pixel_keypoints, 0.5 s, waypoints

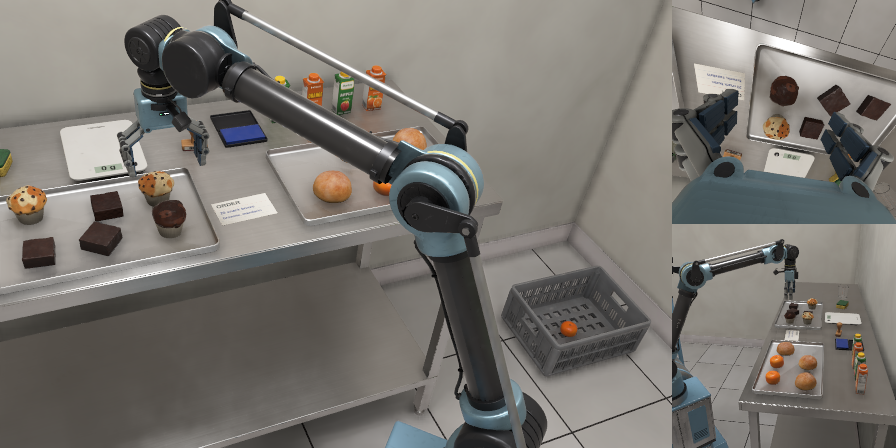R -327 -114 1337, -9 76 64, -91 20 -36, 120. Camera 1875, 9 -76 -64

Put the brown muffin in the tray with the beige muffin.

done
